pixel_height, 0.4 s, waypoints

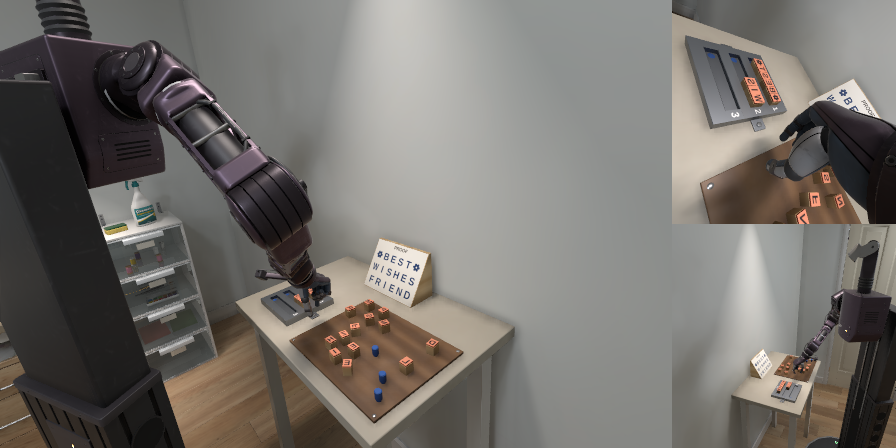R -105 435 718, 1 100 0, 34 0 94, 18, tips 12 18 104, 13 60 105, 5 37 62, -8 34 55, -18 32 50. Base. Camera 491, -4 30 95, 99 11 0

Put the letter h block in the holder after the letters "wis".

R328325054500430501499t500499500i500499500m500500500r500500500l500500500 B500500500
